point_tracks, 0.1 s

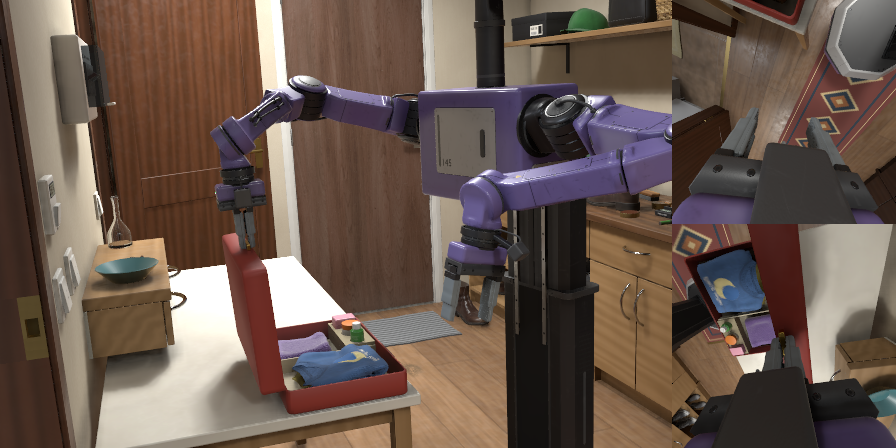R -182 36 1458, 11 97 20, -96 15 -23, 8. L 231 157 1257, -14 98 14, 90 6 44, 70. Base. Camera 619, -7 -98 -20
0: (238.0, 182.7, 1.433)
1: (252.6, 239.4, 1.461)
2: (239.1, 241.6, 1.455)
10: (477.5, 245.5, 1.240)
11: (486.6, 312.1, 1.277)
12: (444.9, 311.6, 1.237)
base: (0.000, 0.000, 0.000)

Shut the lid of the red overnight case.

0: (252.4, 180.8, 1.441)
1: (262.1, 238.2, 1.466)
2: (250.0, 239.4, 1.460)
10: (477.4, 245.4, 1.240)
11: (486.5, 312.0, 1.277)
12: (444.8, 311.5, 1.237)
